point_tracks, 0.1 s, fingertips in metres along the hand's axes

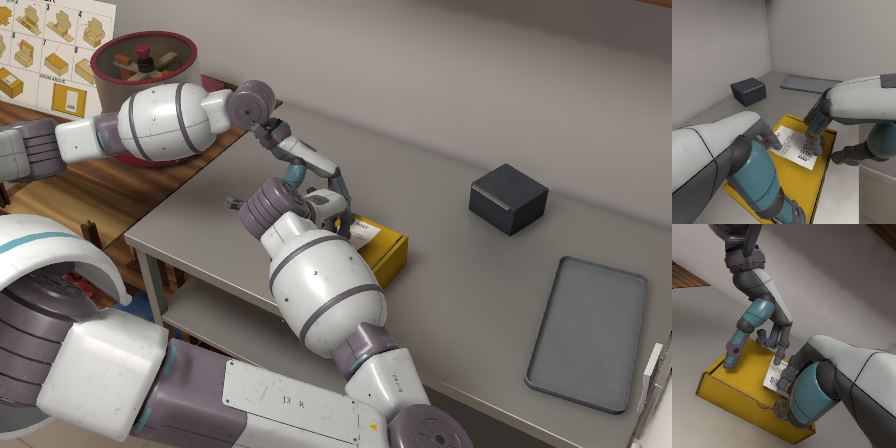R -19 38 1421, 12 64 75, 59 -66 47, 16, tips 21 40 153, 30 76 154, 6 76 154. L -40 -8 1495, 0 98 22, -98 5 -20, 68, tips 21 2 153, 21 -118 154, 9 -55 93. Base. Camera 1085, -2 -75 -66
0: (316.1, 200.6, 1.331)
1: (319.2, 250.2, 1.413)
2: (330.7, 237.3, 1.430)
3 thumb: (0.021, 0.040, 0.153)
4 index: (0.030, 0.076, 0.154)
5 middle: (0.006, 0.076, 0.154)
10: (314.0, 157.5, 1.469)
11: (292.3, 219.7, 1.487)
12: (336.7, 217.6, 1.504)
13 thumb: (0.021, 0.002, 0.153)
14 index: (0.021, -0.118, 0.154)
15 middle: (0.009, -0.055, 0.093)
base: (0.000, 0.000, 0.000)

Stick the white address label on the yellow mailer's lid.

0: (332.6, 191.7, 1.343)
1: (328.0, 247.5, 1.413)
2: (342.6, 232.7, 1.440)
3 thumb: (0.021, 0.033, 0.153)
4 index: (0.030, 0.083, 0.154)
5 middle: (0.006, 0.083, 0.154)
10: (316.4, 161.5, 1.477)
11: (292.0, 222.8, 1.492)
12: (337.4, 221.9, 1.512)
13 thumb: (0.021, 0.002, 0.154)
14 index: (0.018, -0.124, 0.153)
15 middle: (0.009, -0.055, 0.092)
